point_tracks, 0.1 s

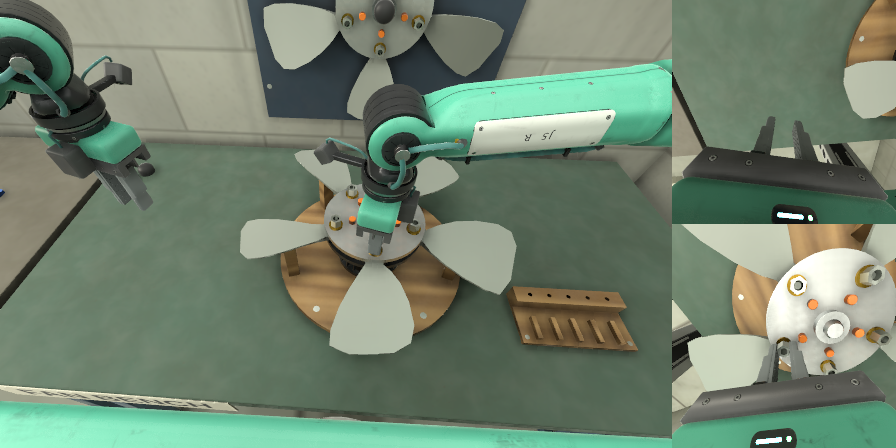R 66 28 498, 0 64 76, 32 -73 61, 16. L -303 -39 460, 0 64 77, 94 26 -22, 26. Base. Head 3 50. Camera 533, 0 -64 -77
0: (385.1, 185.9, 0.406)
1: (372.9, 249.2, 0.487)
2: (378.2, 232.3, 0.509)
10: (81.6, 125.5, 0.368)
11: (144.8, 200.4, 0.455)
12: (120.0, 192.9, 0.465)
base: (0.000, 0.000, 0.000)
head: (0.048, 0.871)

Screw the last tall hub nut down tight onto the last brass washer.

0: (384.8, 185.1, 0.405)
1: (370.9, 243.2, 0.493)
2: (379.6, 236.7, 0.501)
10: (81.5, 125.5, 0.369)
11: (144.7, 200.4, 0.455)
12: (120.0, 192.9, 0.466)
head: (0.045, 0.872)
